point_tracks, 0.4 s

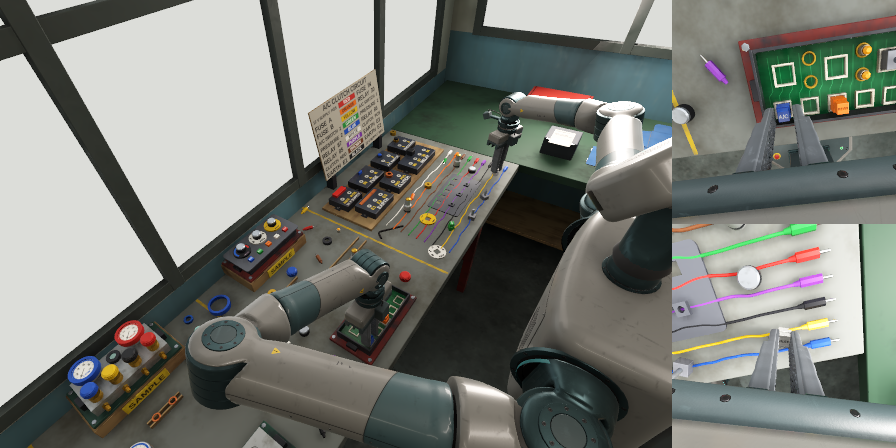R 621 -216 1439, 8 73 68, 84 -42 35, 14. L 85 283 942, 7 73 68, 59 -58 56, 24. Camera 907, -7 -72 -69
0: (502.8, 139.8, 1.357)
1: (492.5, 168.6, 1.433)
2: (498.5, 165.5, 1.445)
10: (368.1, 307.7, 0.860)
11: (373.3, 328.5, 0.954)
12: (364.0, 341.4, 0.930)

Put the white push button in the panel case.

0: (506.5, 124.0, 1.302)
1: (497.3, 154.5, 1.379)
2: (500.0, 152.1, 1.389)
10: (355.8, 289.0, 0.839)
11: (362.4, 312.0, 0.933)
12: (352.6, 324.9, 0.909)
